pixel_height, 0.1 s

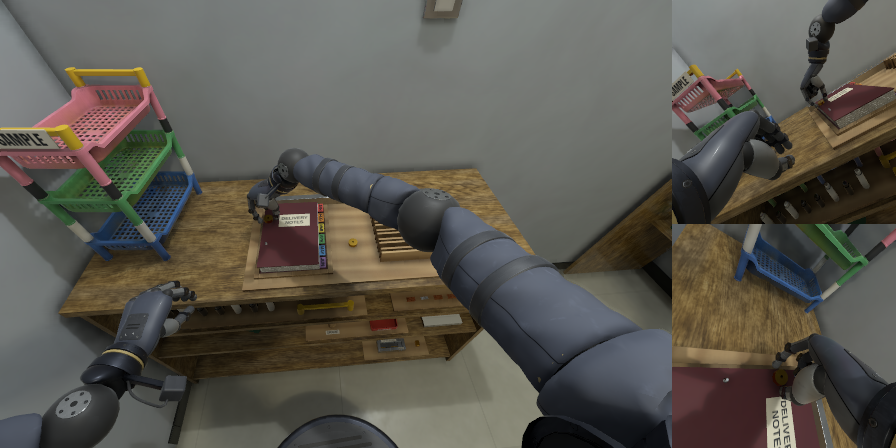R -188 550 512, 0 100 0, -91 0 42, 9, tips 1 30 124, 30 62 125, 7 45 70, -10 42 61, -22 40 55. L -292 510 241, 7 82 57, 7 56 -82, 8, tips 15 -35 124, 21 -58 126, 4 -58 125, -12 -59 122, -28 -61 109. Base. Head -8 48. Camera 612, 0 75 66, 100 0 0

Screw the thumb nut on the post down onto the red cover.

R267216063500500500491t508513499i495487497m500500499r500500500l501500499 L187303102t500500500i500501499m500500500r500499500l500500500 B500500500 E500499
